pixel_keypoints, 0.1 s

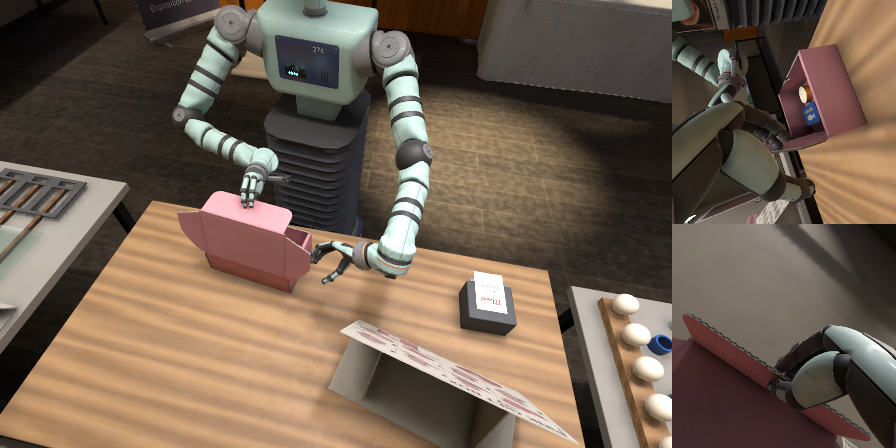R -215 -46 887, -3 94 -34, -7 -35 -94, 2, tips 13 35 102, 18 49 105, 3 50 105. L -37 110 852, -72 64 28, 43 72 -55, 46, tips 13 -10 105, 18 -69 105, 3 -68 105. Base. Camera 1689, 4 -62 -78

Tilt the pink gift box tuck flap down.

R422422527418484518416480527t500501499i499499499m499497498 L520520500489582502479553498t500500500i500500500m499500500 B500500500
